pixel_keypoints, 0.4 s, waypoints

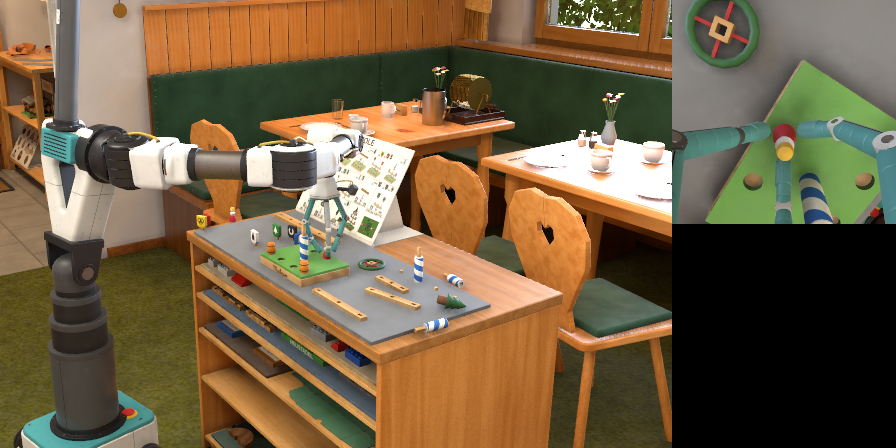R -23 68 2295, 4 95 30, -81 20 -55, 29, tips 0 -21 199, 18 10 199, -19 10 199. Base. Camera 1628, 0 -95 -32

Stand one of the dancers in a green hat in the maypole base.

R489466498499526499482533497t500498500i502501500m499501501 B500500500
